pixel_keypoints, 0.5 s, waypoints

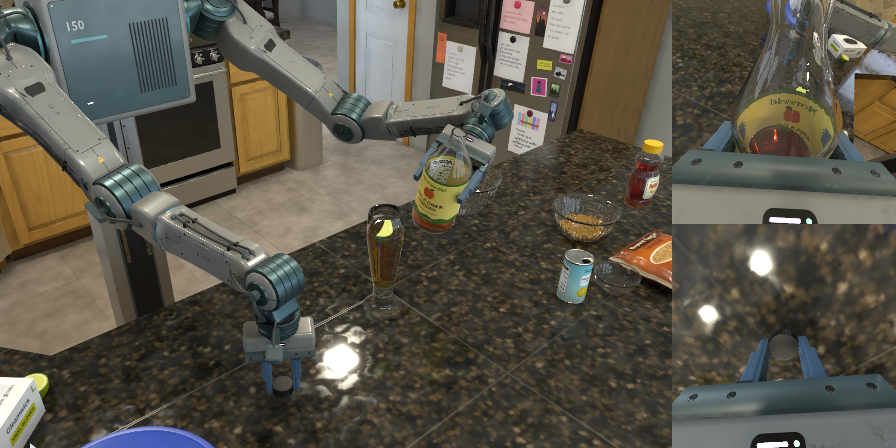R -89 266 990, 1 86 51, -99 6 -10, 34. L 205 -76 1162, -58 76 -29, -81 -48 34, 88. Camera 771, -1 -86 -51

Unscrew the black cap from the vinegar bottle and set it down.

R442669514459748512433751513 L624360607577389589611432615
